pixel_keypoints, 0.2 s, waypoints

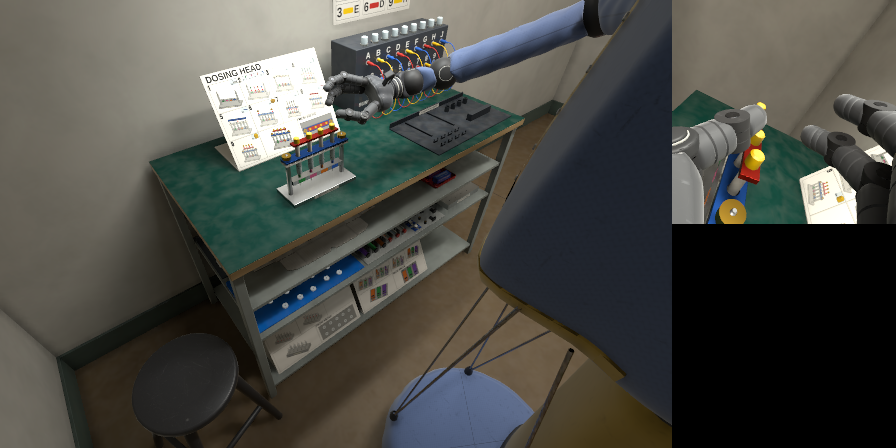R 5 -324 978, -84 38 -38, -48 -85 20, 42, tips 0 -26 177, 15 51 178, -15 26 178. Base. Camera 1474, -1 -73 -68

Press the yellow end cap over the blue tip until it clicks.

R536303497505330497496308495t500500500i500500500m500499499 B500500500
